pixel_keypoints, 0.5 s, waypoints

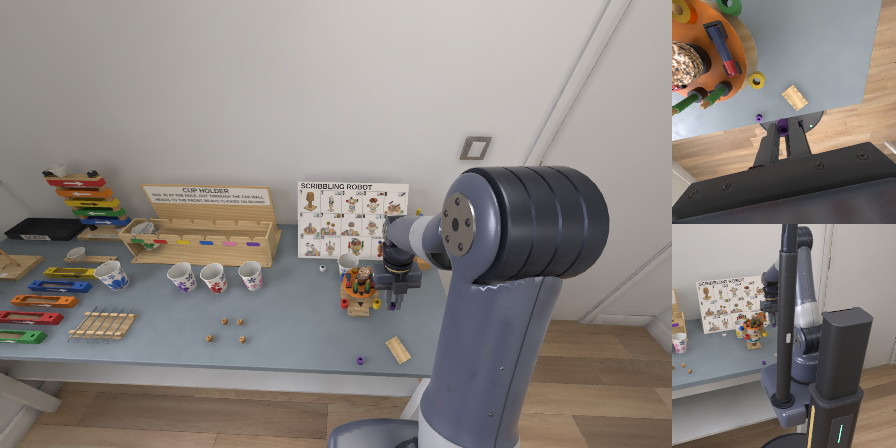R 149 210 670, 2 87 49, 100 -5 3, 16. Base. Camera 1528, 0 -76 -65

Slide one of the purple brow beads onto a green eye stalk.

R532512499525570500532570498 B500500500
